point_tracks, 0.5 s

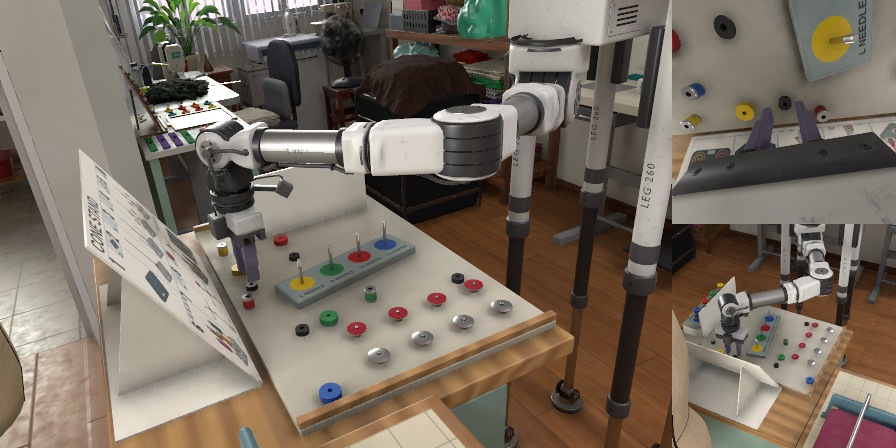R -151 78 910, 10 89 44, 51 33 -79, 32. Base. Camera 501, -10 -89 -44
0: (234.3, 204.8, 0.858)
1: (241.4, 262.4, 0.931)
2: (252.9, 274.6, 0.889)
base: (0.000, 0.000, 0.000)

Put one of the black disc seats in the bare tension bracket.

0: (237.4, 217.9, 0.867)
1: (244.2, 274.0, 0.940)
2: (255.8, 286.6, 0.898)
